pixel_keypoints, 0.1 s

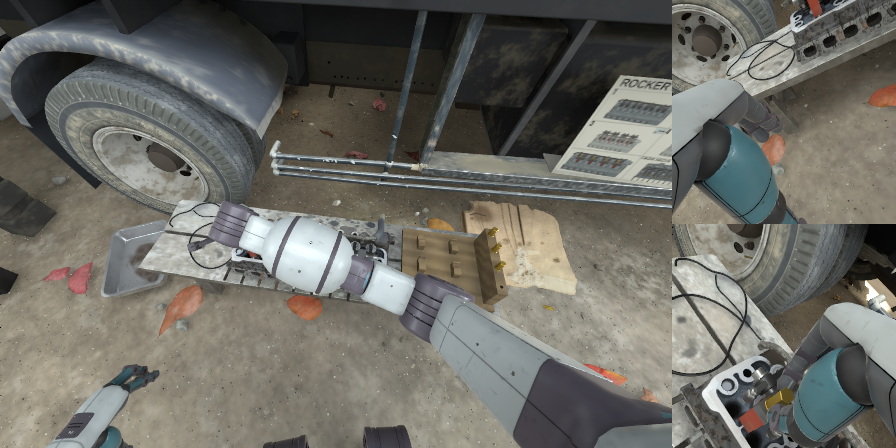R -270 43 784, 1 57 82, -32 -78 54, 6, tips 23 40 152, 24 77 154, 9 56 87. L -431 412 562, 0 57 82, 10 82 -57, 119, tips 21 13 152, 30 -130 154, 6 -130 154. Base. Head -6 55. Camera 1190, 0 -57 -82

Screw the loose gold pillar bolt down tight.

R398484499412523503410516496t487504500i511496500m500500500 L262782500 B500500500
